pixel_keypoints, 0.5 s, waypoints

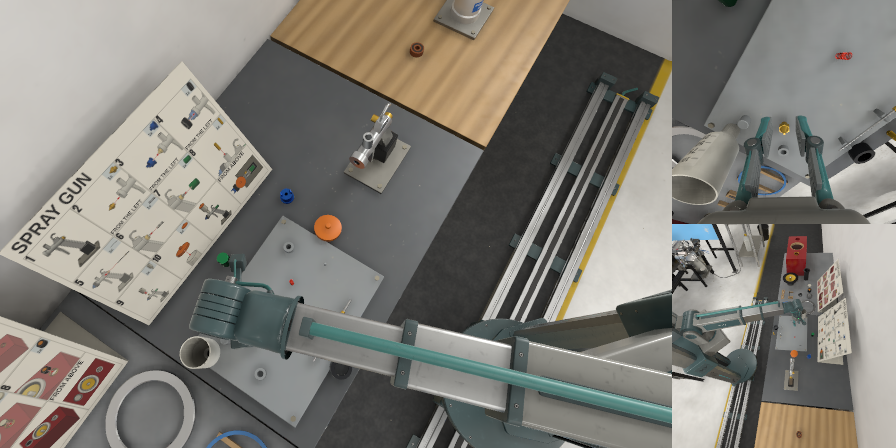R -155 189 777, 0 32 95, 99 -14 5, 30. Base. Camera 856, 0 -32 -95

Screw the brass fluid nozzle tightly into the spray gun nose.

R404661479404670482432664482 B500500500
